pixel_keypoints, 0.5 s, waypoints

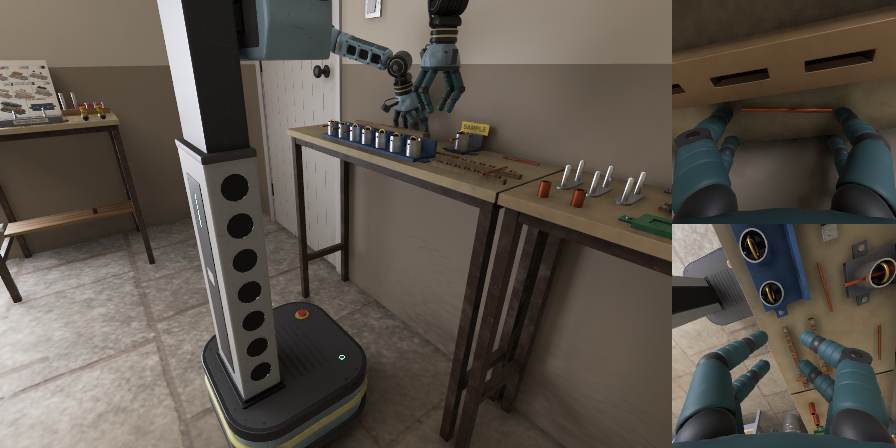R 241 -284 834, 0 90 43, 96 -12 24, 32, tips 19 -24 131, 19 24 131, -19 24 131, -19 -24 131. L 257 -312 1175, 28 81 52, -41 -38 83, 106, tips 19 61 131, 19 -61 131, -19 -61 131, -19 61 131. Base. Camera 1063, -1 -90 -43

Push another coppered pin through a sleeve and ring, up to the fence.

R604240499587324499609323501t500500500i500499500m500500500r500500500 L568309500564359497584367504t500495500i500505500m500506500r500495500 B500500500
